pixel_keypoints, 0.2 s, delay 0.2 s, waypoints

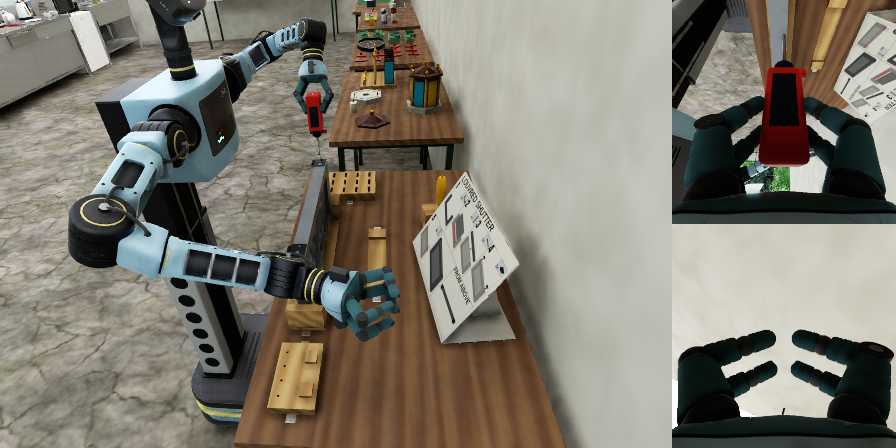R 105 139 652, 90 20 -39, 43 -56 71, 13, tips 19 -15 109, 19 15 109, -19 15 109, -19 -15 109. L -64 -344 1210, 3 100 8, 99 -2 -11, 35, tips 18 26 131, 19 -26 130, -19 -26 130, -19 26 130. Base. Camera 892, -8 -81 -59

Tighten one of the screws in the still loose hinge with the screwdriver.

R497599500562637503567619498t500500500i500500500m500500500r500500500 L474282416482350416466350417t500479493i501534485m501533485r501467485 B500500500
